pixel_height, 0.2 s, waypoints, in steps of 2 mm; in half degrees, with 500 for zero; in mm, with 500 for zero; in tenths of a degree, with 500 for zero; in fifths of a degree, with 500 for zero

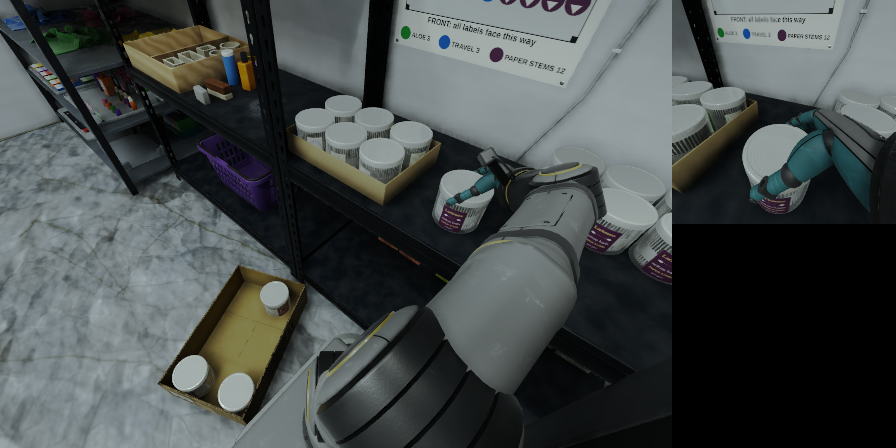R 235 368 436, -49 74 45, 68 0 74, 81, tips 14 -9 103, 18 93 102, 3 91 105. Base. Head -48 47. Camera 988, 0 73 69, 100 0 0

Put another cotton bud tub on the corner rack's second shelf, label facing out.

R464188309500500500494t499504501i500498502m500497501 E496500
